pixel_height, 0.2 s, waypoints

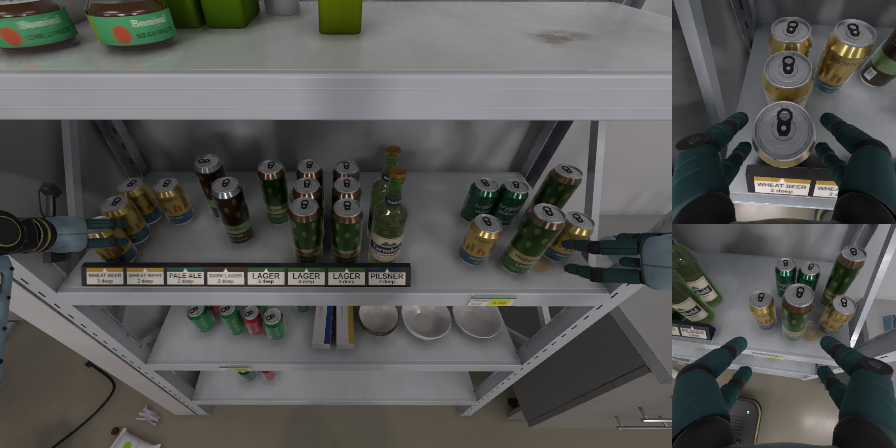R 403 348 283, -9 71 70, 99 0 14, 75, tips 19 -46 131, 19 46 131, -19 46 131, -19 -45 131. L -505 462 430, -3 72 69, 100 0 5, 74, tips 19 45 131, 19 -45 131, -19 -45 131, -19 44 131. Base. Head 0 45. Camera 556, 0 71 70, 100 0 0

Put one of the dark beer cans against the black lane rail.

R601253208500500500500i500499500m500500500r500500500 L091225119500500500503t500501500i500499500m500498500r500503500 B500500500 E500500
